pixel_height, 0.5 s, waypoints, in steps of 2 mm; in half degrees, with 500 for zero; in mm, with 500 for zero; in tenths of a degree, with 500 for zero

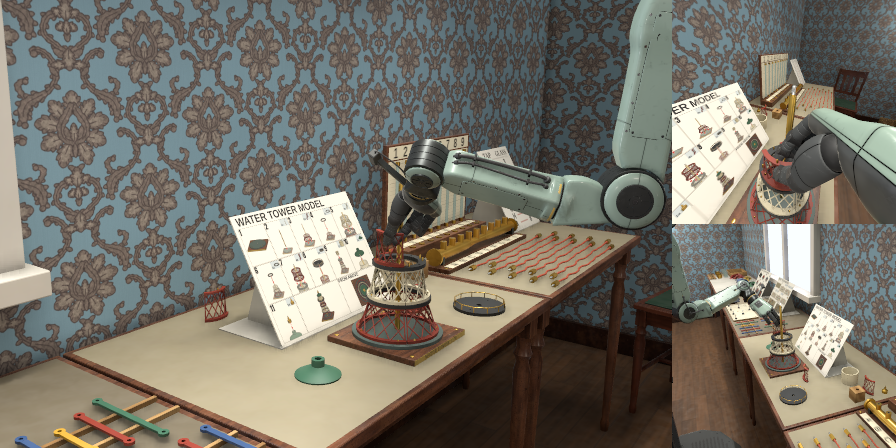R 119 347 1428, -41 85 33, 54 -6 84, 0, tips 19 45 148, 30 64 150, 8 64 150, -14 52 68. Base. Camera 1348, 0 22 98, 100 -1 0

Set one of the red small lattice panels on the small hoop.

R391236500500500500515t500492500i500509500m500510500r500498505 B500500500
